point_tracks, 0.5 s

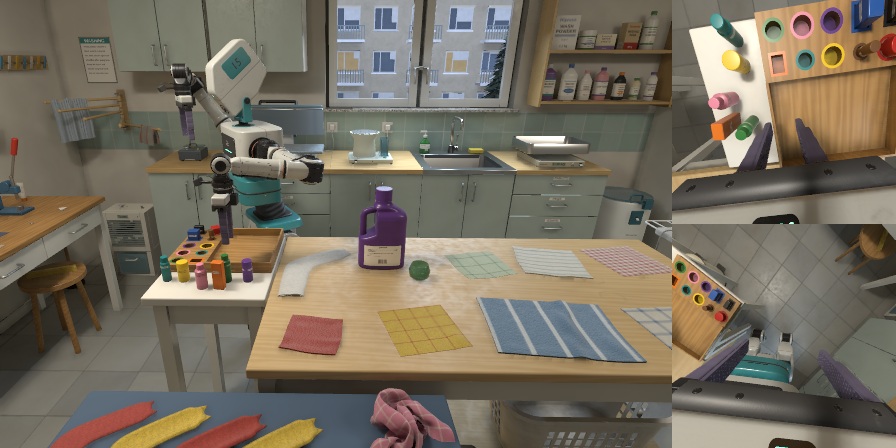R -642 -387 1773, 0 93 37, -49 -32 81, 128. L -372 47 1401, -1 93 37, 1 -37 93, 43. Base. Camera 681, 0 -93 -37
0: (183.6, 105.3, 1.729)
1: (190.9, 136.4, 1.713)
2: (184.0, 131.5, 1.833)
10: (223.5, 203.7, 1.357)
11: (228.8, 233.1, 1.430)
12: (224.2, 240.5, 1.372)
base: (0.000, 0.000, 0.000)

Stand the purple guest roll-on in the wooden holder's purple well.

10: (237.9, 210.4, 1.296)
11: (242.9, 241.0, 1.369)
12: (238.6, 248.9, 1.311)
